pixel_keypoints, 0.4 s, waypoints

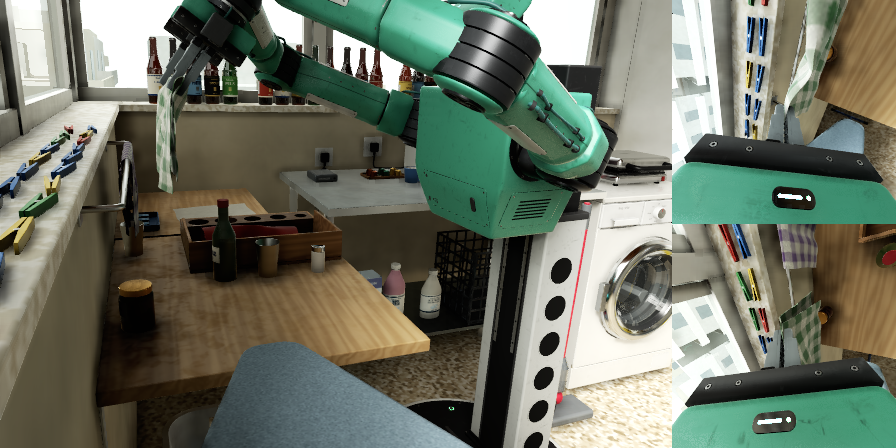R -307 -262 949, -57 82 4, 75 50 43, 3. L -232 -204 761, -57 82 5, 75 50 44, 3. Camera 450, 3 -96 -28

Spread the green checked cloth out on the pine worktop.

R387201509344275508357289511 L409186512373296513357279511
